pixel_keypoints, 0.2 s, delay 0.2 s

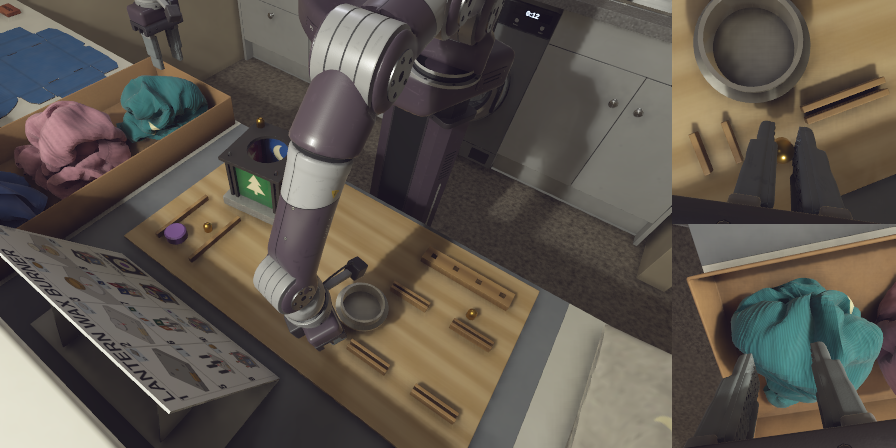R -383 -378 938, -6 63 78, -58 61 -54, 42. L -4 182 705, 27 49 83, 41 72 -56, 17. Base. Camera 720, 6 -63 -78

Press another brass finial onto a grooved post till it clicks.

R317170501 L452514528479571529474552521 B500500500
